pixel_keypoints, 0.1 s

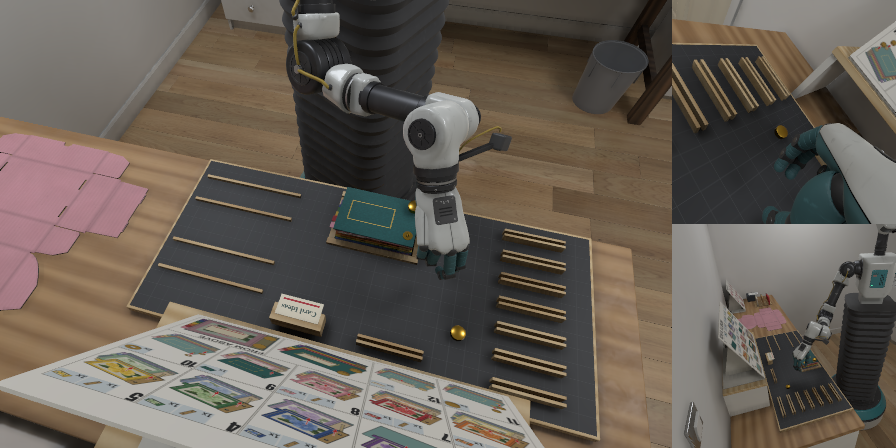R 178 52 717, 1 52 85, 18 84 -52, 36, tips 15 21 124, 23 72 125, 6 73 125, -10 40 66, -21 39 60. Base. Camera 725, -3 -53 -85

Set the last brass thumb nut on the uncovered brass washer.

R631543470607574472621614476t500500500i500500500m500500500r500500500l500500500 B500500500
